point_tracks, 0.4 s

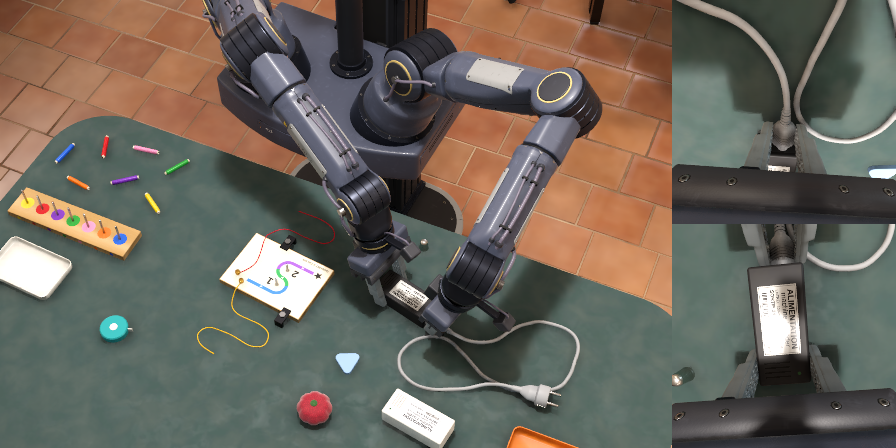R 96 113 1854, 23 70 68, -64 64 -44, 50. L 174 168 1805, -17 43 88, -64 64 -44, 23. Camera 1575, -4 -60 -80
0: (375.5, 240.3, 1.773)
1: (401.5, 273.9, 1.869)
2: (377.3, 300.1, 1.839)
10: (455.3, 294.6, 1.699)
11: (428.7, 329.1, 1.796)
12: (443.6, 312.1, 1.815)

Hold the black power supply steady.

0: (374.9, 240.5, 1.774)
1: (405.6, 269.8, 1.875)
2: (373.1, 305.1, 1.834)
10: (455.7, 294.7, 1.700)
11: (424.1, 334.1, 1.791)
12: (447.7, 307.3, 1.821)
